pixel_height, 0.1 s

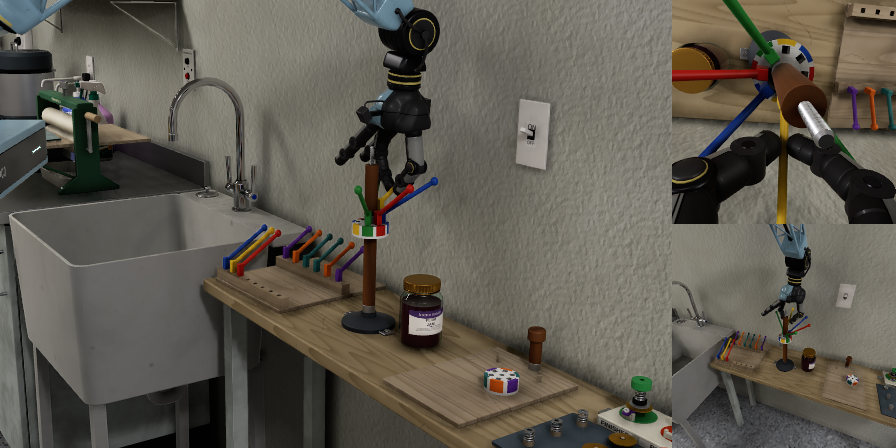R 112 344 1626, -5 99 10, -60 -11 79, 2, tips 0 -14 175, 30 126 155, 0 12 177, -30 126 156. Camera 612, 0 25 97, 100 -1 0

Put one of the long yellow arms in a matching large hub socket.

R393186260500500500498t500510496i500500500m500484493r500500500
